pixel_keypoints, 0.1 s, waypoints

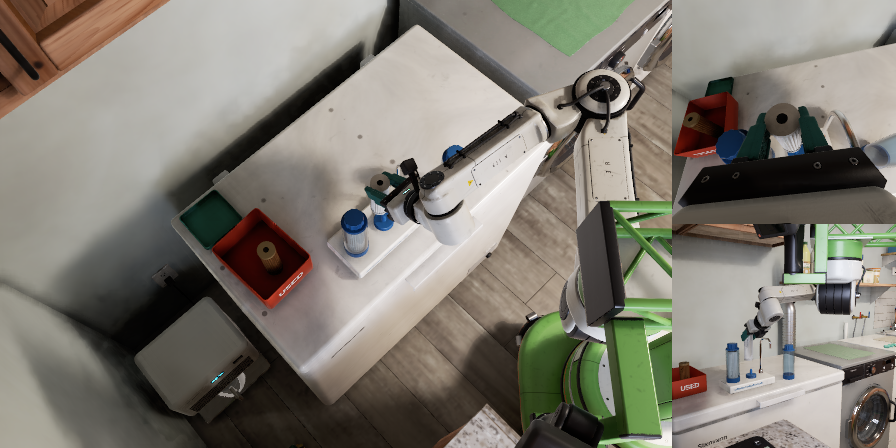R 93 -81 1260, -52 -33 79, 74 -63 22, 41. Base. Camera 2204, -7 -39 -92

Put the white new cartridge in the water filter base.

R580480523538464523556443521 B500500500
